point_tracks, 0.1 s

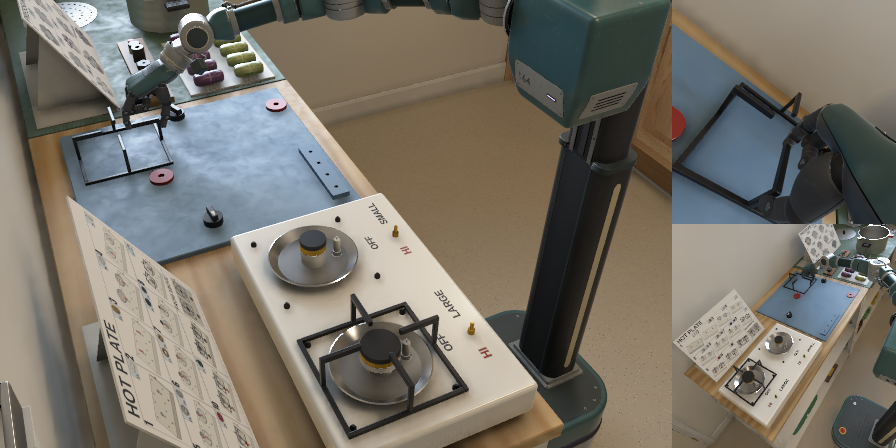R -409 -217 1559, -16 80 58, -90 12 -41, 37, tips 15 11 124, 14 82 125, 6 43 68, -9 40 61, -21 40 55. Base. Camera 1767, -2 -76 -65
0: (145.1, 70.6, 1.490)
1: (158.0, 121.3, 1.571)
2: (131.1, 123.0, 1.547)
3: (0.015, 0.011, 0.124)
4: (0.014, 0.082, 0.125)
5: (0.006, 0.043, 0.068)
6: (-0.009, 0.040, 0.061)
7: (-0.021, 0.040, 0.055)
base: (0.000, 0.000, 0.000)

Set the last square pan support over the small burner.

0: (144.3, 61.4, 1.474)
1: (153.3, 113.4, 1.552)
2: (133.2, 114.6, 1.533)
3: (0.018, 0.047, 0.115)
4: (0.019, 0.045, 0.116)
5: (0.006, 0.043, 0.066)
6: (-0.010, 0.040, 0.059)
7: (-0.021, 0.039, 0.054)
